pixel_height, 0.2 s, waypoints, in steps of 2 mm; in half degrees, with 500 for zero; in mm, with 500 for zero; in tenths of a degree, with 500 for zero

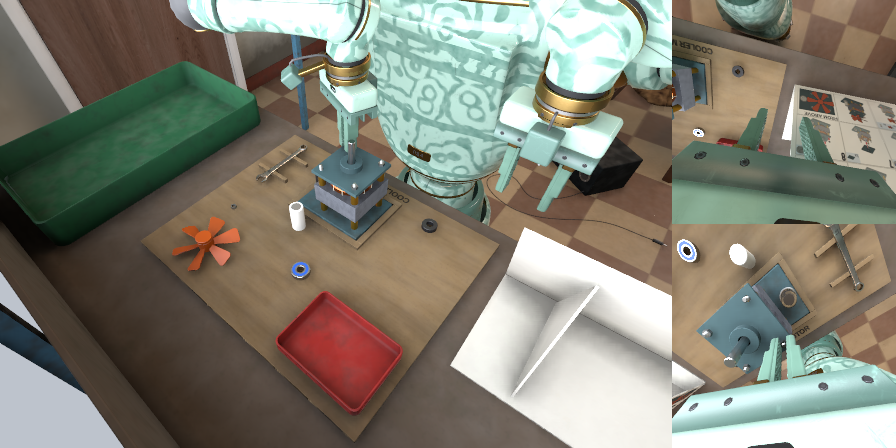R 7 423 547, 0 100 0, -43 0 90, 9. L 233 365 359, -1 100 -1, 76 0 -65, 46. Base. Camera 1375, -2 76 65, 100 3 0

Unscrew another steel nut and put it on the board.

R347140476500441501491 L524190505 B500500500
